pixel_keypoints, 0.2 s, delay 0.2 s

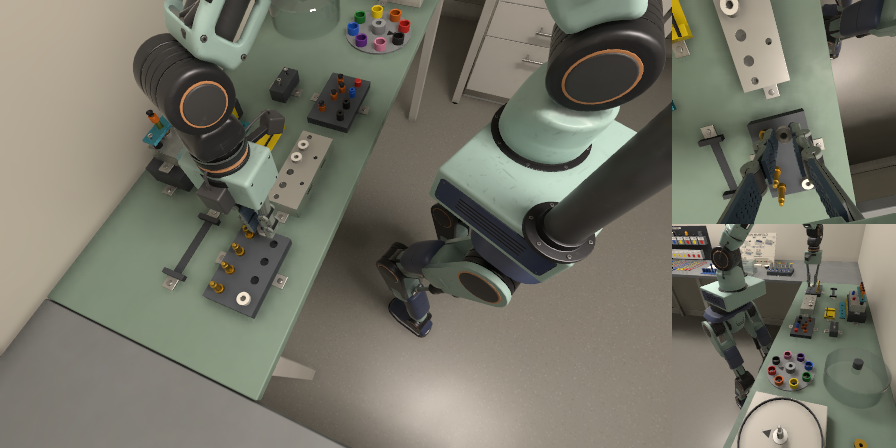R -124 0 550, 4 44 90, 92 32 -20, 21. Camera 1430, -5 -44 -90

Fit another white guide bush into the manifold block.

R426362584437428565447433573
